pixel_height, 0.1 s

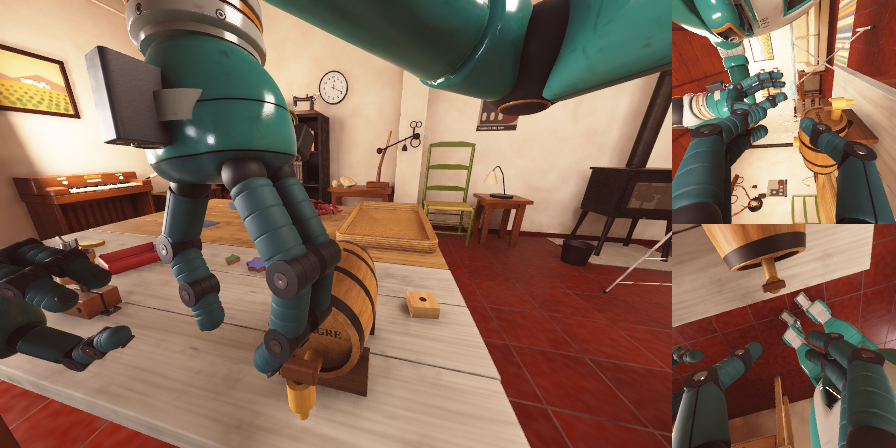R -59 100 118, 6 99 -13, 89 -11 -44, 48, tips 0 -33 145, 12 33 147, -12 31 146. L -190 119 146, 99 -7 -10, 8 98 16, 36, tips 0 27 146, 12 -26 146, -12 -26 147. Base. Camera 298, 0 30 95, 100 0 0

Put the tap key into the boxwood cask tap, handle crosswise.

R241319199500500499499t500500500i500500500m500500500 L092313179500500500501t500500500i500500500m500500500 B500500500
